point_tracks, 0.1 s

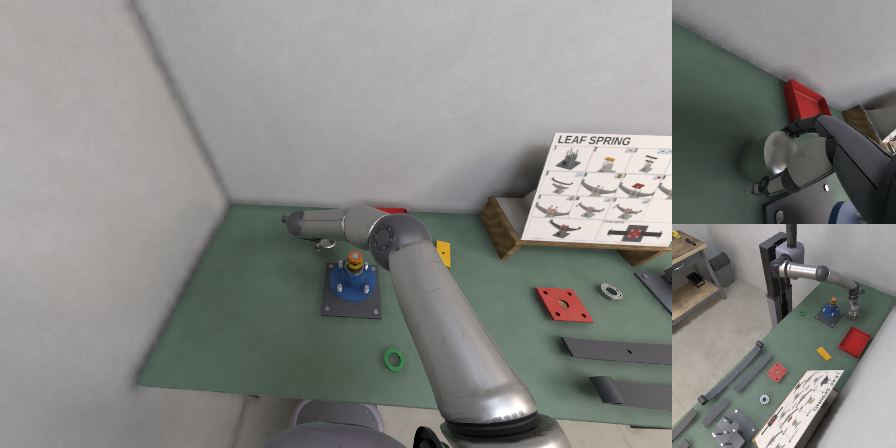R -27 61 745, 0 66 75, 75 -50 44, 70, tips 13 -2 105, 19 80 106, 5 81 106, -8 34 55. Base. Head 4 49. Camera 646, 0 -66 -75
0: (325.9, 216.8, 0.655)
1: (316.3, 248.7, 0.726)
2: (336.8, 234.4, 0.765)
3: (0.013, -0.002, 0.105)
4: (0.019, 0.080, 0.106)
5: (0.005, 0.081, 0.106)
6: (-0.008, 0.034, 0.055)
base: (0.000, 0.000, 0.000)
head: (0.075, 0.849)

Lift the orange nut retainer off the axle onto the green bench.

0: (325.7, 215.6, 0.652)
1: (316.0, 247.9, 0.722)
2: (336.8, 233.4, 0.761)
4: (0.020, 0.081, 0.106)
